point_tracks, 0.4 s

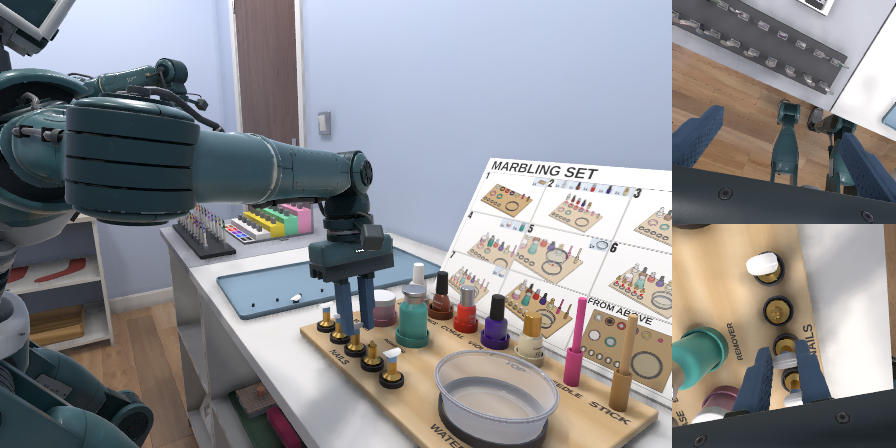R 30 139 580, 9 99 11, -86 14 -50, 23. L -411 -180 1081, 2 97 23, 67 16 -72, 110. Base. Camera 335, -1 -97 -23
0: (349.0, 238.0, 0.566)
1: (368.7, 317.7, 0.591)
2: (343.6, 325.4, 0.570)
10: (174.5, 107.6, 1.053)
11: (189.6, 155.9, 1.034)
12: (170.0, 153.8, 1.128)
base: (0.000, 0.000, 0.000)

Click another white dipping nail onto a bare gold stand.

0: (349.1, 234.4, 0.565)
1: (362.1, 316.5, 0.584)
2: (350.3, 320.0, 0.574)
10: (175.1, 107.6, 1.053)
11: (190.2, 155.9, 1.034)
12: (170.5, 153.7, 1.128)
